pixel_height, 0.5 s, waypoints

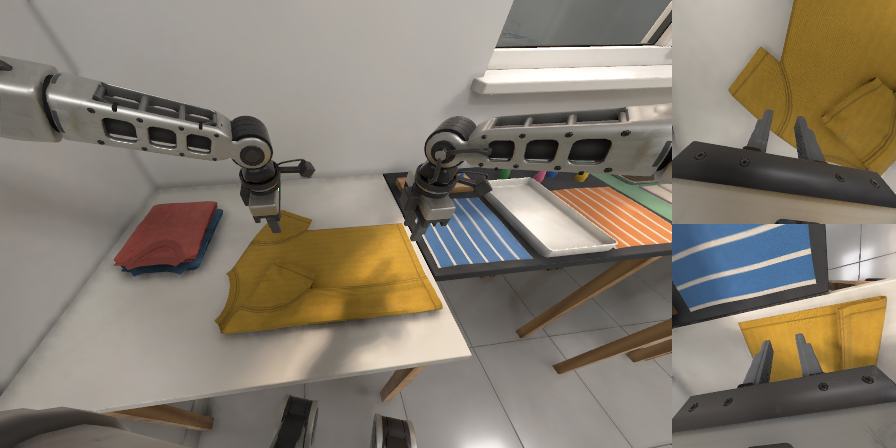R 171 358 349, -1 99 10, 12 10 -99, 33. L -138 359 374, -2 98 19, 13 19 -97, 32. Base. Camera 440, 0 70 71, 100 0 0

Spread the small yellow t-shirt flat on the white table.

R401219047491500499500 L279208047482501498500 B500500500
